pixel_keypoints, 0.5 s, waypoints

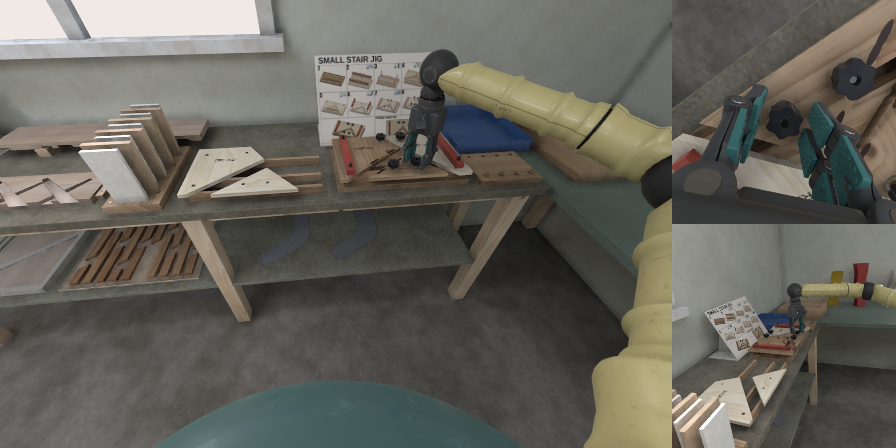R 241 -195 789, 0 71 71, -73 -48 49, 44. Base. Head -2 45. Camera 494, 0 -71 -71

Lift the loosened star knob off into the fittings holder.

R590341501580409493580393509 B500500500
